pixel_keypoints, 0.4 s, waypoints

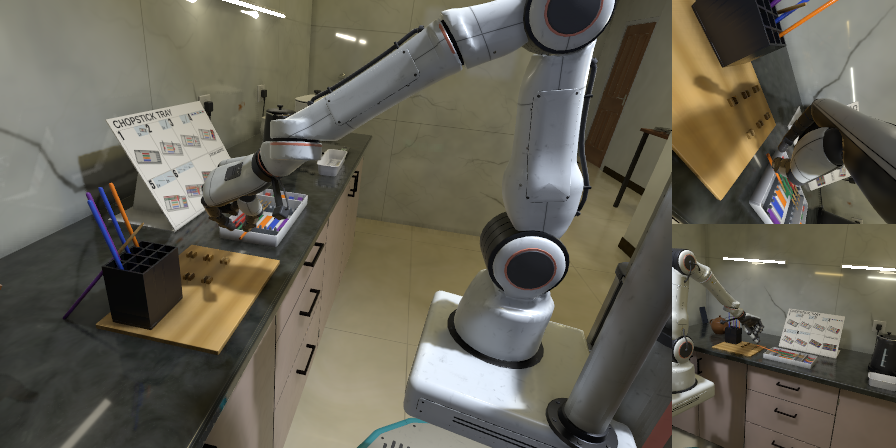R -217 2 843, -7 52 85, -100 -8 -3, 2, tips 21 49 176, 22 84 178, 9 62 106, -14 57 94, -30 56 84. Base. Camera 1309, 9 -90 -42

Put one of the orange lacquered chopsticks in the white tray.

R396466523408512519401512519t500503500i500497500m500500497r500500498l501500499 B500500500
